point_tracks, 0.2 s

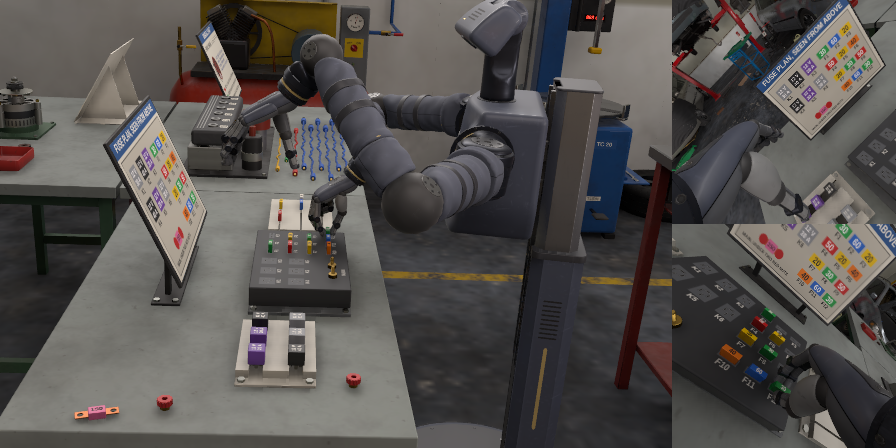R -20 14 1926, -6 93 35, -100 -3 -9, 7, tips 15 36 124, 24 58 125, 6 57 125, -10 43 56, -22 41 51. L -133 -116 1465, -4 94 35, 98 10 -15, 96, tips 15 12 123, 21 -106 124, 4 -106 125, -13 -107 122, -28 -104 102. Base. Camera 1554, 5 -94 -35
0: (329.5, 180.6, 1.884)
1: (332.2, 229.0, 1.927)
2: (321.0, 228.7, 1.925)
3: (0.015, 0.036, 0.124)
4: (0.024, 0.058, 0.125)
5: (0.006, 0.057, 0.125)
6: (-0.010, 0.043, 0.056)
7: (-0.022, 0.041, 0.051)
10: (262.1, 92.9, 1.423)
11: (292.6, 161.9, 1.456)
12: (230.2, 156.1, 1.473)
13: (0.015, 0.012, 0.123)
14: (0.021, -0.106, 0.124)
15: (0.004, -0.106, 0.125)
16: (-0.013, -0.107, 0.122)
17: (-0.028, -0.104, 0.102)
base: (0.000, 0.000, 0.000)

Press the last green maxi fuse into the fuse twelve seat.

0: (329.3, 174.8, 1.882)
1: (332.8, 223.4, 1.926)
2: (319.7, 223.0, 1.923)
3: (0.015, 0.033, 0.124)
4: (0.024, 0.061, 0.125)
5: (0.006, 0.060, 0.125)
6: (-0.010, 0.042, 0.056)
7: (-0.022, 0.042, 0.051)
10: (262.6, 92.6, 1.423)
11: (293.1, 161.6, 1.456)
12: (230.6, 155.7, 1.473)
